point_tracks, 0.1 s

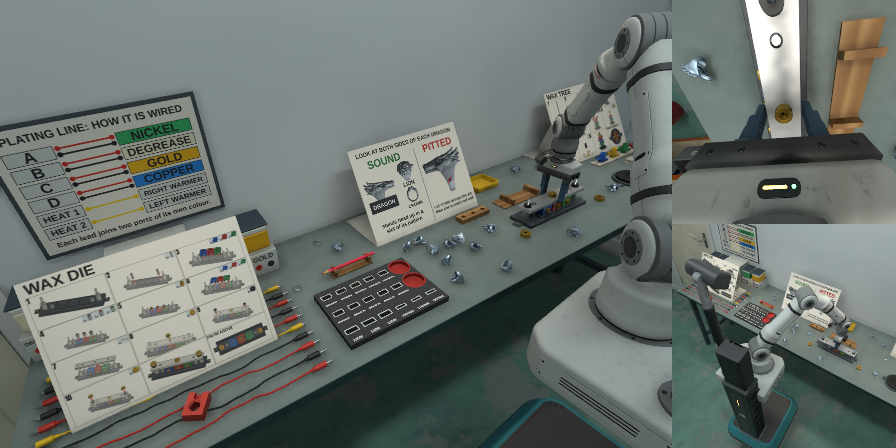R 696 -93 1195, 9 84 53, -47 -43 77, 51. Base. Camera 670, -9 -85 -53
0: (559.6, 159.2, 1.132)
1: (561.3, 198.2, 1.168)
2: (541.2, 190.0, 1.223)
base: (0.000, 0.000, 0.000)

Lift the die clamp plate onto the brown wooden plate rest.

0: (559.6, 159.1, 1.132)
1: (558.3, 196.9, 1.176)
2: (544.0, 191.1, 1.215)
